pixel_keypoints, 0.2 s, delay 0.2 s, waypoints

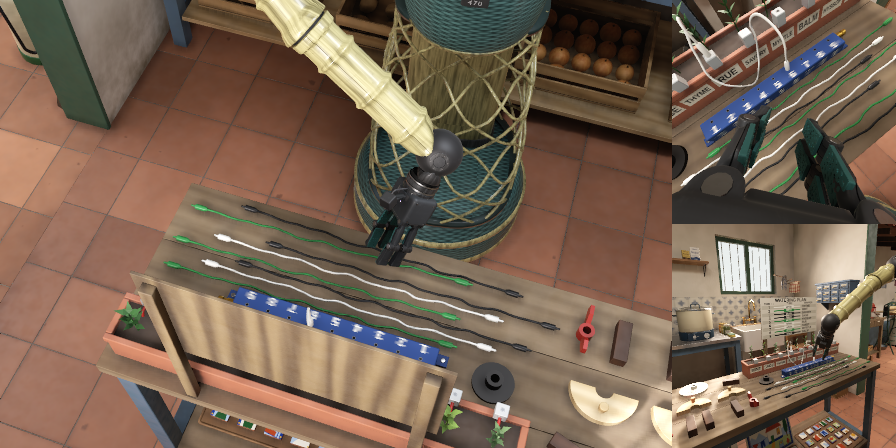R 97 48 1566, -40 77 49, -34 -62 71, 44. Base. Camera 2308, 0 -52 -85

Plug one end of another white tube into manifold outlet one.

R616494470596576485590540485 B500500500
